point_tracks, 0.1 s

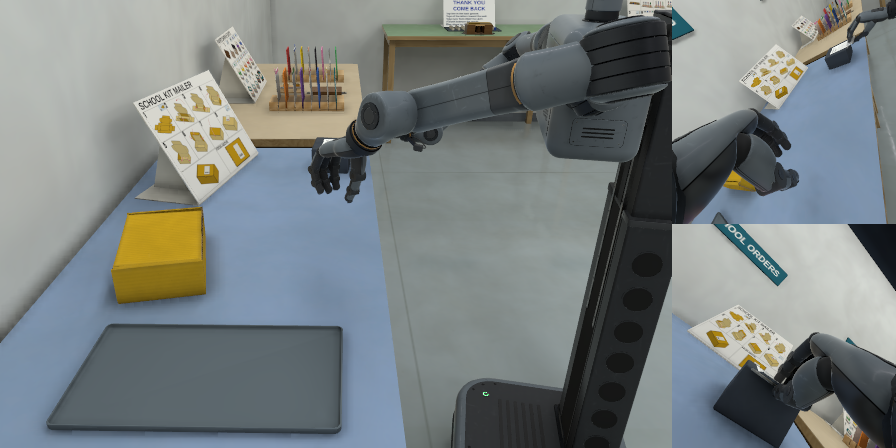R 63 -250 1719, -80 49 34, -59 -75 -31, 1, tips 17 36 123, 24 53 124, 6 53 125, -13 51 121. L 9 -67 1094, -9 84 54, 65 46 -61, 30, tips 17 -23 124, 26 -70 125, 6 -70 125, -15 -71 121. Base. Camera 1470, 0 -90 -44
0: (389.1, 118.0, 1.678)
1: (357.9, 142.8, 1.722)
2: (353.9, 137.4, 1.716)
3: (0.017, 0.036, 0.123)
4: (0.024, 0.053, 0.124)
5: (0.006, 0.053, 0.125)
6: (-0.013, 0.051, 0.121)
10: (345.8, 130.5, 1.030)
11: (348.6, 193.9, 1.079)
12: (331.4, 182.9, 1.110)
13: (0.017, -0.023, 0.124)
14: (0.026, -0.070, 0.125)
15: (0.006, -0.070, 0.125)
16: (-0.015, -0.071, 0.121)
base: (0.000, 0.000, 0.000)

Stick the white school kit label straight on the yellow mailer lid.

0: (388.4, 112.3, 1.671)
1: (357.1, 137.3, 1.715)
2: (353.3, 132.0, 1.709)
3: (0.018, 0.043, 0.121)
4: (0.024, 0.049, 0.123)
5: (0.006, 0.049, 0.124)
6: (-0.013, 0.049, 0.121)
10: (345.6, 130.5, 1.031)
11: (348.3, 193.8, 1.080)
12: (331.3, 182.9, 1.110)
14: (0.025, -0.070, 0.125)
16: (-0.015, -0.070, 0.121)
